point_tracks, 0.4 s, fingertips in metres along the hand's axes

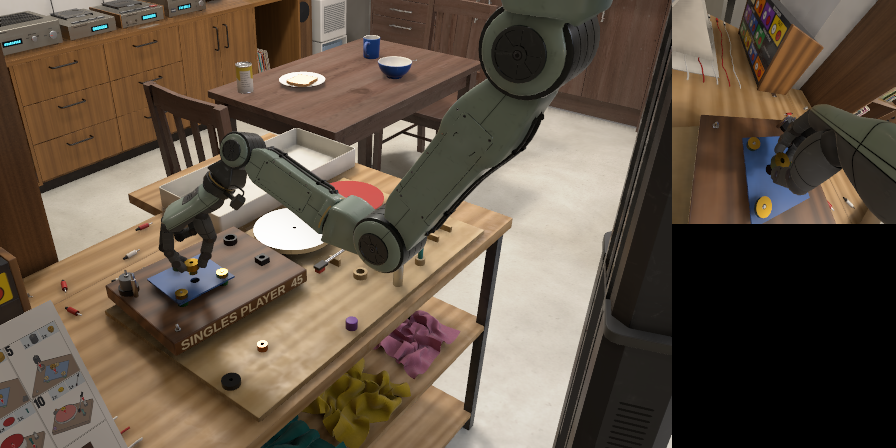R -294 75 1318, 1 86 51, -100 5 -7, 19, tips 20 36 148, 31 74 150, 7 75 149, -14 52 68. Base. Camera 869, 0 -86 -52
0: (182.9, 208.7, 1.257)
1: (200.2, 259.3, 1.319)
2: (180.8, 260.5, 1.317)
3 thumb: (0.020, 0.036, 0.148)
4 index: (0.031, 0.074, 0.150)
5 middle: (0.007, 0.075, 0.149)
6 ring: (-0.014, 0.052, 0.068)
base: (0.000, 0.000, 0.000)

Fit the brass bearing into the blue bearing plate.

0: (183.8, 209.8, 1.258)
1: (197.1, 260.5, 1.321)
2: (185.0, 261.1, 1.319)
3 thumb: (0.021, 0.054, 0.143)
4 index: (0.029, 0.066, 0.147)
5 middle: (0.008, 0.066, 0.146)
6 ring: (-0.014, 0.051, 0.068)
